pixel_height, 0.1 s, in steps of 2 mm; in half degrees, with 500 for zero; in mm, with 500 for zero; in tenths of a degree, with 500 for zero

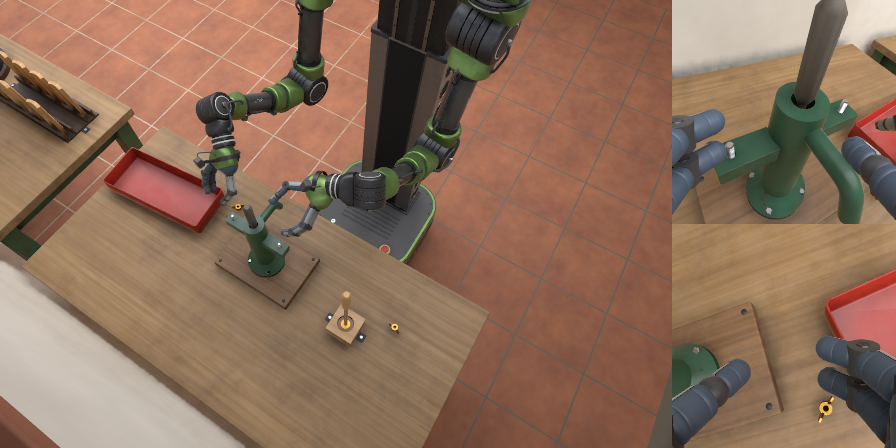R -340 1097 643, -31 84 -45, -70 12 70, 43, tips 0 -31 145, 12 29 146, -12 29 147. L -143 998 524, -82 46 -34, -42 -7 91, 76, tips 0 47 145, 12 -46 146, -12 -46 147. Base. Camera 2101, -1 89 45, 100 1 0

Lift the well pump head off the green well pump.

R211192519487485512499t500500500i500500500m500500500 L274214552493511501501t500500500i500501500m500500500 B500500500
